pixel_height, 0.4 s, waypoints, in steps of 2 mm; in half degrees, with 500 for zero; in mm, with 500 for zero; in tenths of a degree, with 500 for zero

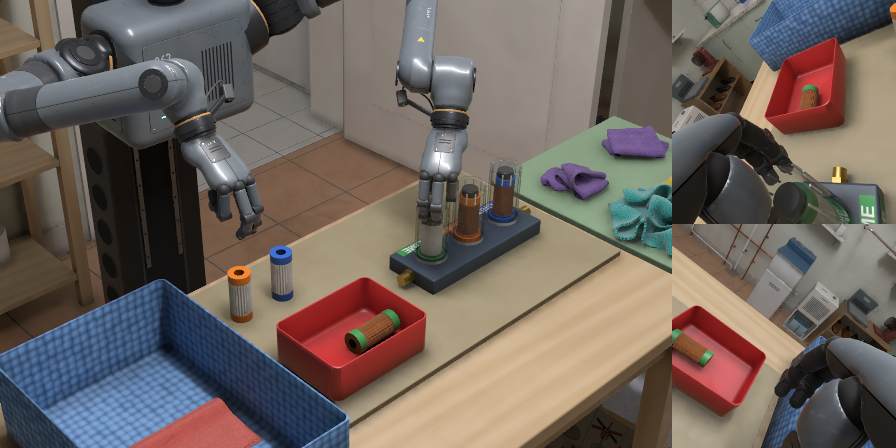R -161 912 1439, 0 100 0, 65 0 -76, 49, tips 17 14 123, 26 79 125, 6 80 125, -13 40 67. L 159 1011 1630, 1 100 0, 19 0 98, 50, tips 17 -12 124, 26 -78 125, 6 -78 125, -13 -42 57. Base. Camera 1990, 0 54 84, 100 1 0

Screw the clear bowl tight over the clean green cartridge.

R233217539t500500500i500500500r500500500 L433204490501583501485t501480497i499512498m500513497r500501501 B500500500
